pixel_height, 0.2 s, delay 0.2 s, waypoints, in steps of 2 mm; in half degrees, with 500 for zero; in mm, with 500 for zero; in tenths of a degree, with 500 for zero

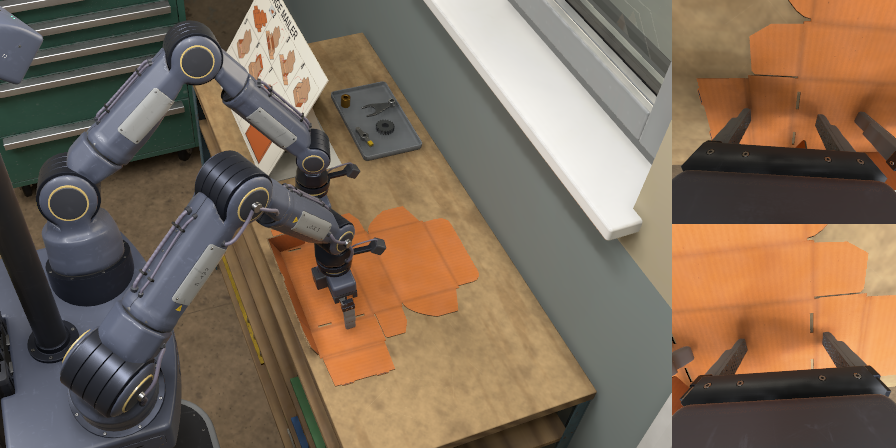R 48 1375 1014, 11 99 4, 32 0 -95, 110. L -9 1363 1188, 1 100 -5, 30 -5 -95, 94. Base. Camera 2210, 2 75 66, 100 -3 0

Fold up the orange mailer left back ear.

R338303412500499500500 L343219427500498500500 B500500501
